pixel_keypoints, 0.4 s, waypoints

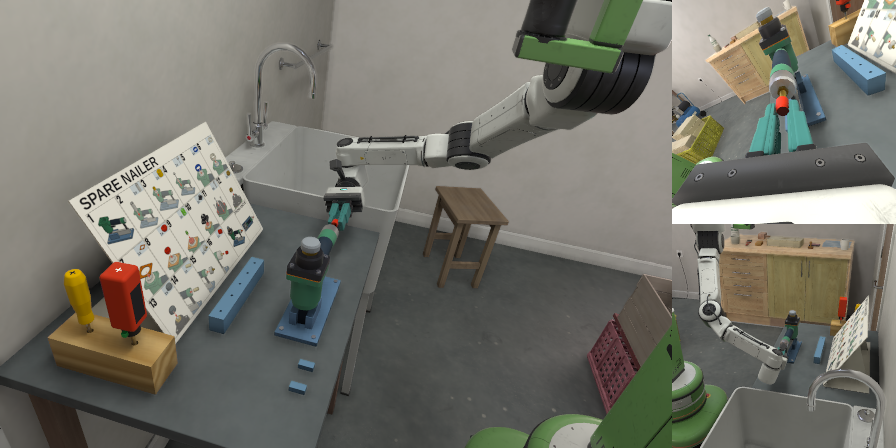R 2 -2 1040, -21 63 -74, -96 0 27, 15. Base. Camera 657, 11 -85 -52

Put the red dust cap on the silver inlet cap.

R508456494503500495493500493 B500500500
